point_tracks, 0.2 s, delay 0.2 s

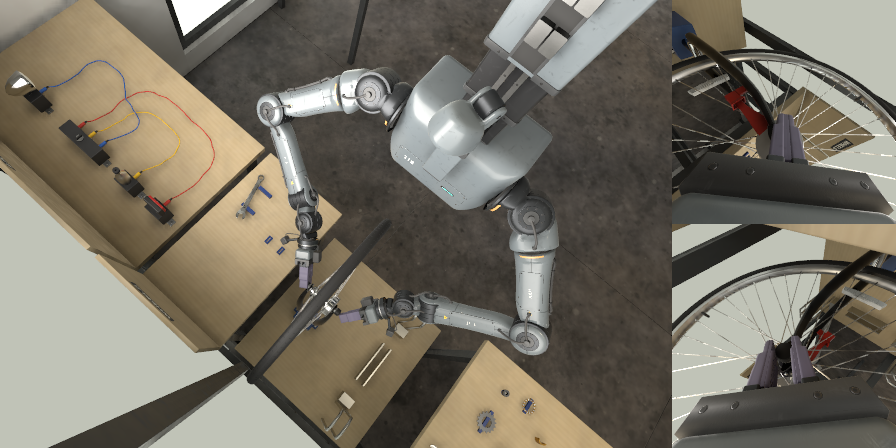R -101 195 1353, -7 98 21, 28 -18 94, 22. L 26 308 1339, -90 28 33, -29 18 -94, 0. Base. Camera 1458, 11 -28 -95
0: (306.5, 246.9, 1.329)
1: (302.4, 283.7, 1.333)
2: (306.8, 279.7, 1.373)
10: (376.9, 308.9, 1.299)
11: (342.0, 317.8, 1.329)
12: (343.6, 315.4, 1.348)
base: (0.000, 0.000, 0.000)

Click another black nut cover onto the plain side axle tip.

0: (305.2, 245.7, 1.329)
1: (302.3, 281.4, 1.344)
2: (304.4, 279.5, 1.363)
10: (375.8, 307.7, 1.301)
11: (340.8, 316.6, 1.330)
12: (342.5, 314.2, 1.349)
base: (0.000, -0.001, -0.002)
